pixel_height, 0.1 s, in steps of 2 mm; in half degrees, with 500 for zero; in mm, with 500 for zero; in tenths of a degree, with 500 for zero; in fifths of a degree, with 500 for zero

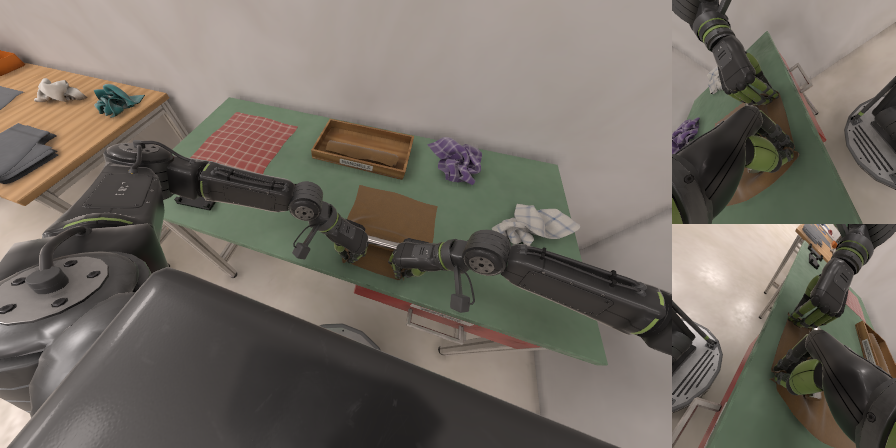R 168 566 200, -1 100 0, -91 -1 42, 0, tips 14 40 125, 22 51 126, 5 50 126, -13 47 122, -28 49 109. L 36 566 244, 0 100 -1, -97 1 25, 0, tips 14 -38 125, 21 -50 126, 5 -50 126, -12 -47 122, -28 -49 109. Base. Head 20 58. Camera 1433, 0 85 53, 100 0 0

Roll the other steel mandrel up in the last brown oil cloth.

R400271436498500501500t505531485i497482492m500492496r500501500l500500500 L349255437498500500500t505469485i498519491m500509496r500500500l500500500 B500500500
